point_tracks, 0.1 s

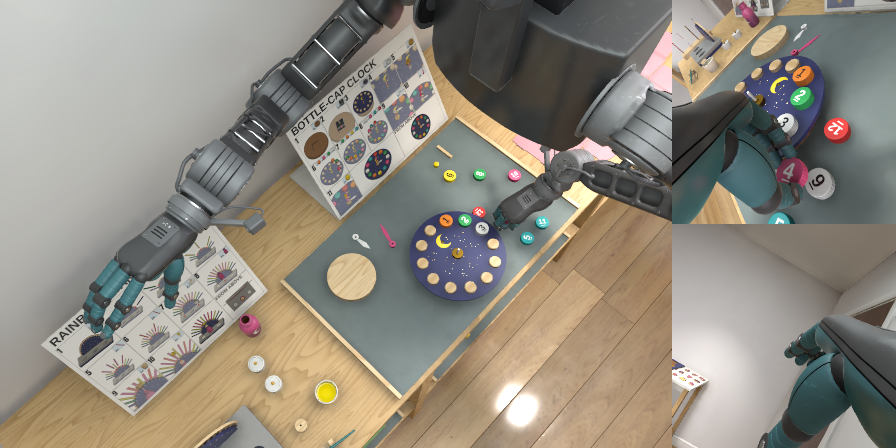R -267 122 837, -35 86 38, -49 18 -85, 96, tips 15 -12 123, 21 106 124, 4 106 125, -13 107 122. L 419 -11 1481, 8 41 91, 90 -41 11, 24, tips 15 -26 124, 24 -65 125, 6 -64 125, -10 -42 57. Base. Camera 1439, -8 -41 -91
0: (159.3, 238.1, 0.790)
1: (169.0, 300.4, 0.886)
2: (103.7, 326.7, 0.787)
3: (0.015, -0.012, 0.123)
4: (0.021, 0.106, 0.124)
5: (0.004, 0.106, 0.125)
6: (-0.013, 0.107, 0.122)
10: (518.4, 195.6, 1.372)
11: (516.9, 214.5, 1.483)
12: (501.0, 222.0, 1.479)
13: (0.015, -0.026, 0.124)
14: (0.024, -0.065, 0.125)
15: (0.006, -0.064, 0.125)
16: (-0.010, -0.042, 0.057)
base: (0.000, 0.000, 0.000)

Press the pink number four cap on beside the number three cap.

0: (159.2, 238.0, 0.790)
1: (169.0, 300.3, 0.886)
2: (103.7, 326.7, 0.787)
10: (509.0, 208.9, 1.346)
11: (506.2, 230.0, 1.454)
12: (493.9, 231.8, 1.455)
13: (0.017, -0.053, 0.115)
14: (0.022, -0.052, 0.121)
15: (0.006, -0.050, 0.119)
16: (-0.010, -0.042, 0.056)
